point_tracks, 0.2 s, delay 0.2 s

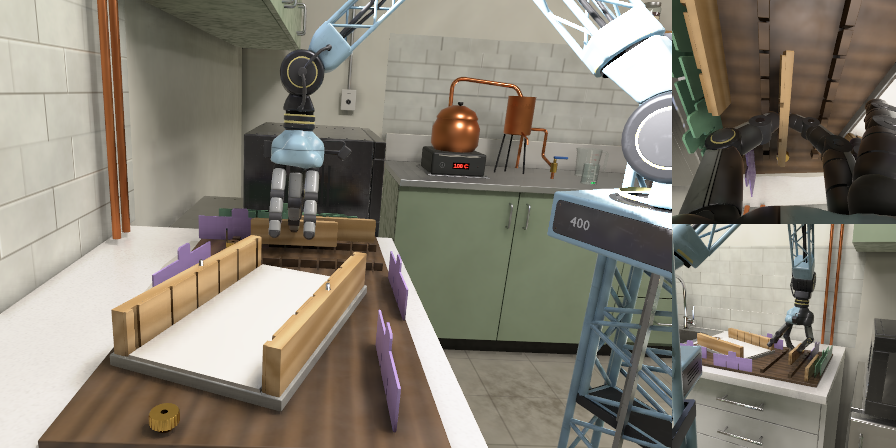R -81 -8 966, -6 98 20, 4 20 -98, 5, tips 0 -16 175, 30 111 168, 0 12 177, -30 109 168. Camera 331, 6 -96 -26
0: (296.6, 158.0, 0.942)
1: (294.1, 217.8, 0.979)
2: (293.5, 220.3, 0.954)
3: (0.000, -0.016, 0.175)
4: (0.030, 0.111, 0.168)
5: (0.000, 0.012, 0.177)
6: (-0.030, 0.109, 0.168)

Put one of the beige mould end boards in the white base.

0: (297.5, 135.0, 0.931)
1: (294.9, 196.5, 0.965)
2: (294.4, 198.1, 0.945)
3: (0.000, 0.006, 0.165)
4: (0.030, 0.101, 0.174)
5: (0.000, -0.021, 0.158)
6: (-0.030, 0.097, 0.176)
